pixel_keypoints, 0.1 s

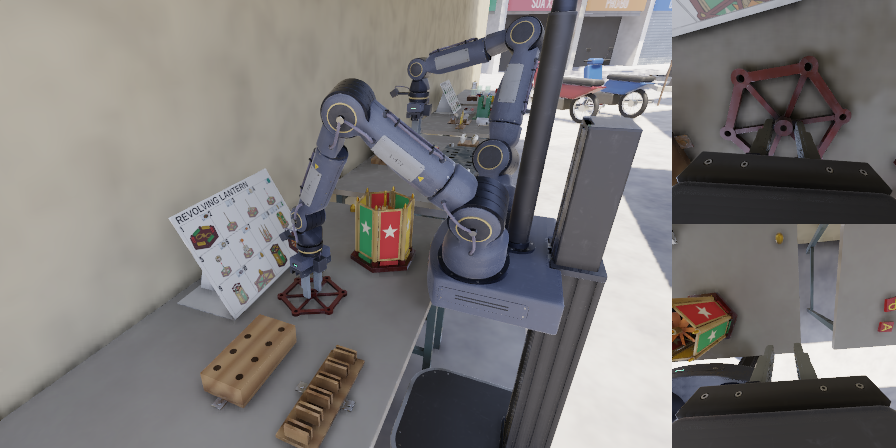R 280 -306 1352, 2 90 43, 43 -40 81, 28. L -65 181 1061, 2 90 43, 66 -34 67, 31. Base. Camera 1460, -2 -90 -43

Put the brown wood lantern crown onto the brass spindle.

R580316500 L473540500478594490473599510 B500500500
